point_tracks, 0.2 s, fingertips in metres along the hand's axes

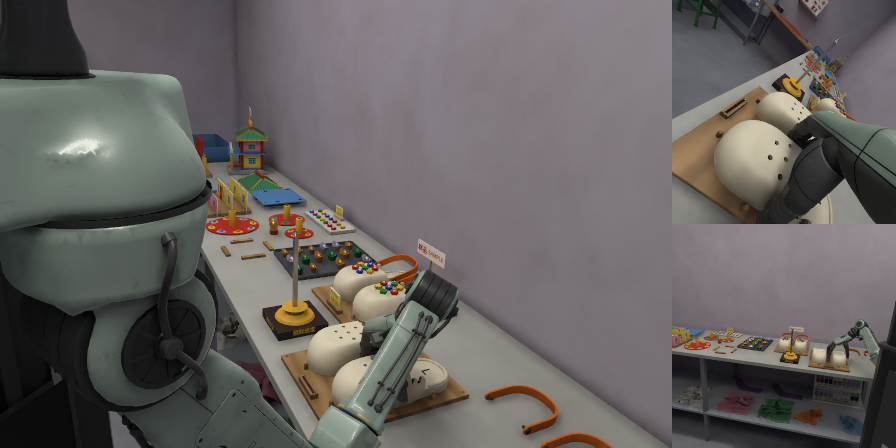R 96 298 1022, 5 93 36, -43 -31 85, 111, tips 19 -8 148, 27 121 150, 5 122 150, -17 121 146. Base. Camera 667, 4 -94 -33
0: (382.6, 321.0, 0.978)
1: (401.0, 392.5, 0.966)
2: (367.5, 355.8, 1.077)
3 thumb: (0.019, -0.008, 0.148)
4 index: (0.027, 0.121, 0.150)
5 middle: (0.005, 0.122, 0.150)
6 ring: (-0.017, 0.121, 0.146)
base: (0.000, 0.000, 0.000)

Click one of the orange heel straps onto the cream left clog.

0: (383.2, 307.8, 0.969)
1: (401.8, 380.0, 0.957)
2: (367.8, 344.2, 1.068)
3 thumb: (0.019, -0.009, 0.148)
6 ring: (-0.017, 0.121, 0.145)
